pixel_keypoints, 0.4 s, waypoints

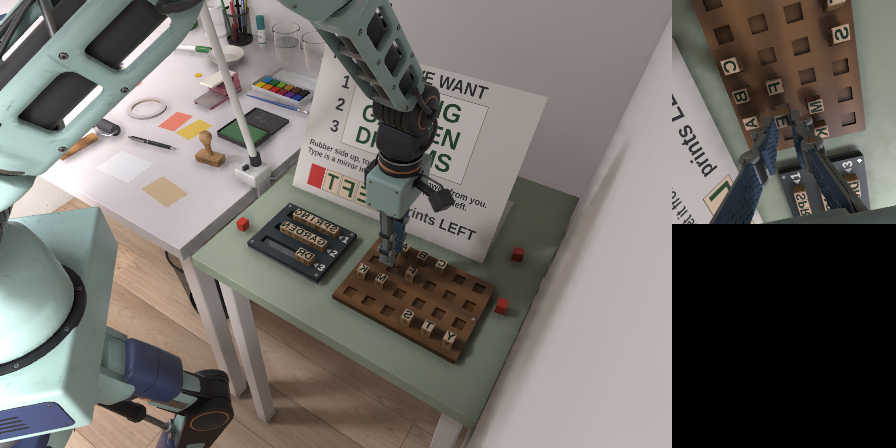R 96 43 821, 2 71 70, -55 59 -58, 17. Base. Camera 673, -1 -70 -71

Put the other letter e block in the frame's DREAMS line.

R529437488530513484523524495 B500500500
